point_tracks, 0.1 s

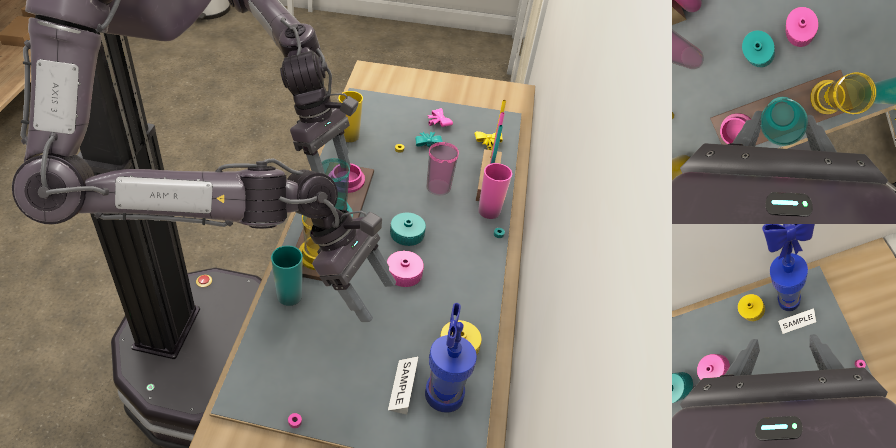R 64 117 1096, 49 78 39, -49 62 -61, 73. L -5 -105 1345, 26 82 51, -63 55 -55, 60. Base. Camera 1823, 1 -71 -71
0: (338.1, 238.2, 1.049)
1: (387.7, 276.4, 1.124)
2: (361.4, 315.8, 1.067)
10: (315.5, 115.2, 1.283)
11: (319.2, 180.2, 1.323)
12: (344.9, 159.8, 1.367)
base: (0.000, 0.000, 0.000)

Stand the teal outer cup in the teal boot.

0: (338.2, 238.0, 1.049)
1: (387.7, 276.3, 1.124)
2: (361.4, 315.6, 1.067)
10: (315.5, 119.3, 1.291)
11: (320.7, 182.6, 1.333)
12: (343.5, 164.4, 1.372)
